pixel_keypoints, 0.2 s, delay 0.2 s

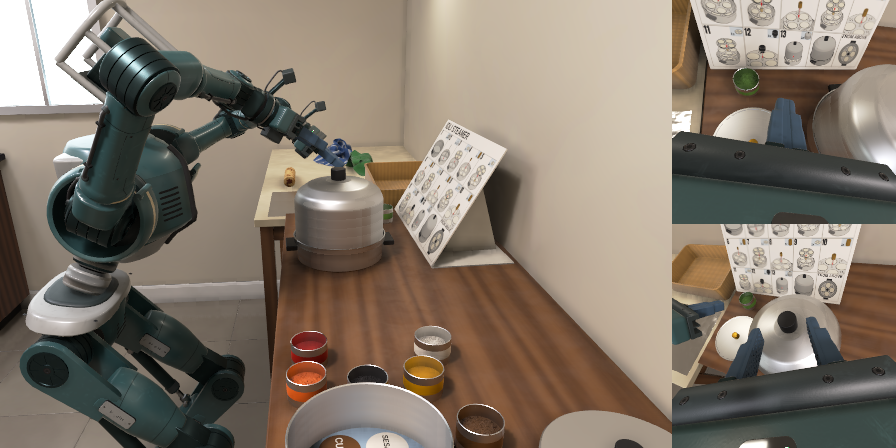R -47 -176 1139, 72 39 57, 50 28 -82, 52. L 8 -155 1377, 77 64 8, -18 33 -93, 0. Base. Camera 1315, -2 -94 -34

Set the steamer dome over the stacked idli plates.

done
